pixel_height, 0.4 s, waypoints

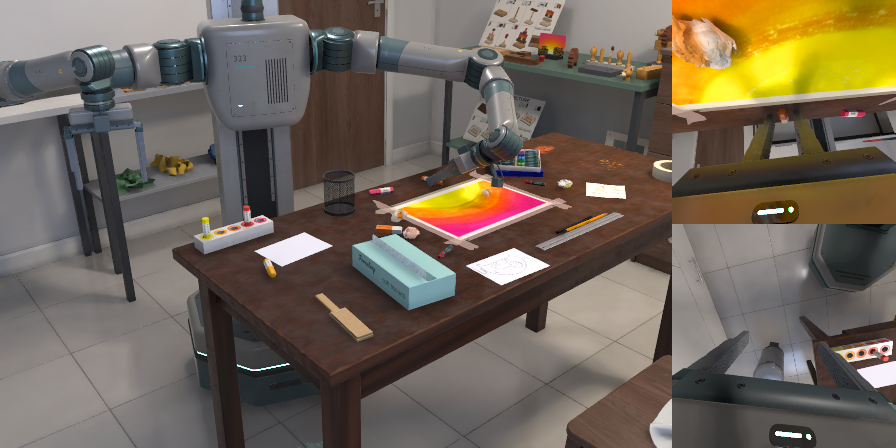R -516 518 1425, 0 100 0, 96 0 29, 128. L 268 667 1786, -57 58 59, -72 1 -70, 36. Base. Camera 686, -1 41 91, 100 2 0

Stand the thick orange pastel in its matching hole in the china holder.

R111179168 L435178018499500501492 B499500500
